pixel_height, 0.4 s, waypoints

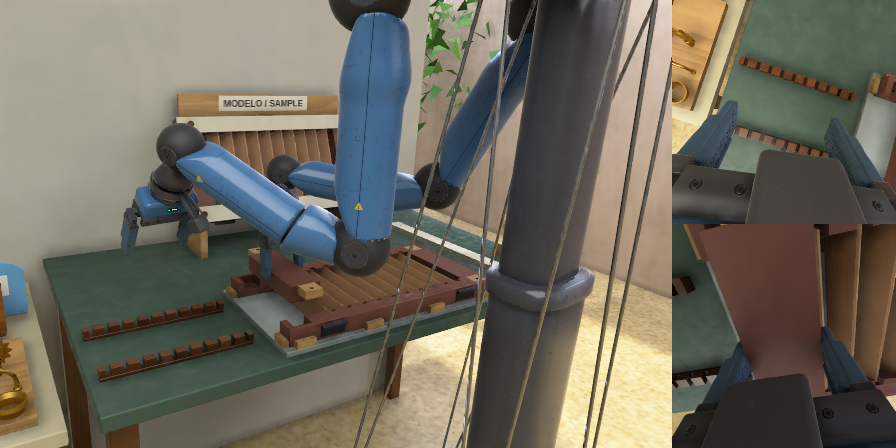R -95 467 1139, 1 100 0, 84 -1 54, 70. L -312 342 947, -34 85 40, 76 0 65, 94. Base. Camera 558, 2 30 96, 100 -5 0

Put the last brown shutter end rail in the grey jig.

R272281077499500500490 L154240216 B500500500
